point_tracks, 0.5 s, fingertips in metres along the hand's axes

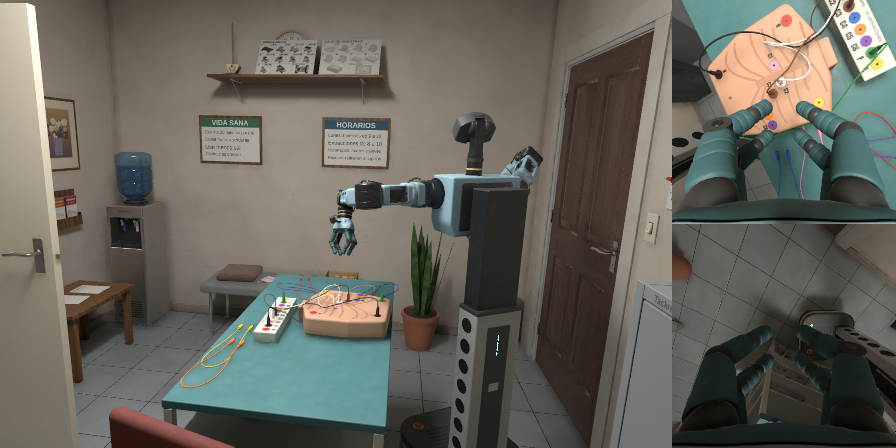R 718 102 2189, 8 97 21, 36 17 -92, 24, tips 18 -20 131, 19 20 131, -19 20 131, -19 -20 131. L 24 110 1726, -8 98 -20, -81 5 59, 23, tips 19 20 131, 19 -20 132, -19 -20 131, -19 19 131. Base. Camera 693, 2 -98 -19
0: (476.3, 220.0, 2.164)
1: (473.7, 242.2, 2.209)
2: (479.4, 244.0, 2.169)
3 thumb: (0.018, -0.020, 0.131)
4 index: (0.019, 0.020, 0.131)
5 middle: (-0.019, 0.020, 0.131)
6 ring: (-0.019, -0.020, 0.131)
10: (343.3, 221.2, 1.750)
11: (336.6, 250.5, 1.739)
12: (345.5, 250.4, 1.713)
13 thumb: (0.019, 0.020, 0.131)
14 index: (0.019, -0.020, 0.132)
15 middle: (-0.019, -0.020, 0.131)
16 ring: (-0.019, 0.019, 0.131)
base: (0.000, 0.000, 0.000)

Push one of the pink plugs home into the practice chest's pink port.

0: (476.3, 220.0, 2.164)
1: (473.7, 242.2, 2.209)
2: (479.3, 244.0, 2.170)
10: (348.0, 223.0, 1.805)
11: (339.8, 250.8, 1.782)
12: (348.7, 250.6, 1.758)
14 index: (0.019, -0.020, 0.131)
16 ring: (-0.019, 0.020, 0.131)
